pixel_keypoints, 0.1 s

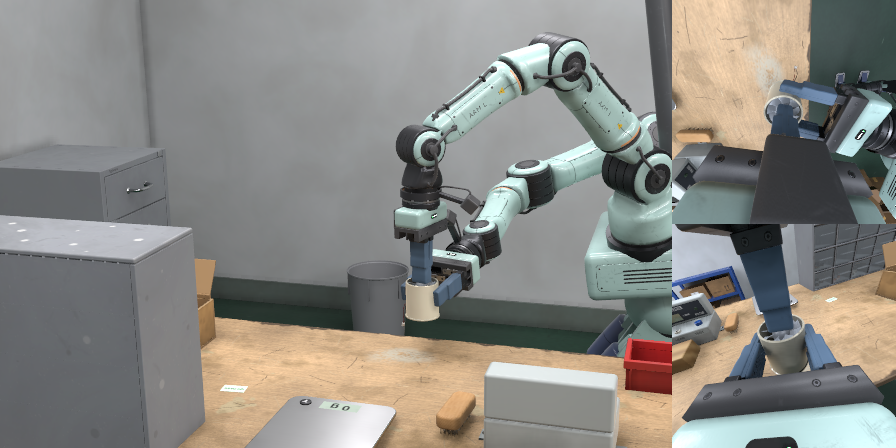R 150 119 1706, -56 39 -73, -82 -12 57, 54. L 147 88 1696, 3 97 25, 58 -22 78, 0. Camera 652, -3 -97 -25

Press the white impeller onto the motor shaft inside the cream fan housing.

R618557500601605501569596498 L583484502587583502581588502
